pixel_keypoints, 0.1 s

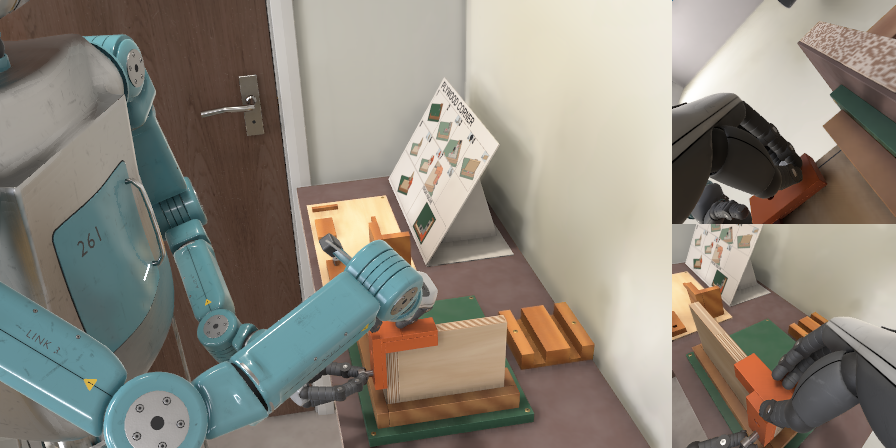R 70 132 1020, -30 56 77, 82 -27 51, 24, tips 15 27 124, 21 66 125, 4 67 125. L 31 222 1070, 99 -9 5, -9 -50 86, 1, tips 14 -39 124, 21 -49 124, 4 -61 125. Base. Camera 816, -8 -86 -50

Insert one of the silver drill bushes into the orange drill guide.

R584587508534661503564642509t500500500i500501500m498520505 L443738501525719499526731503t502482493i500502499m501517492 B500500500
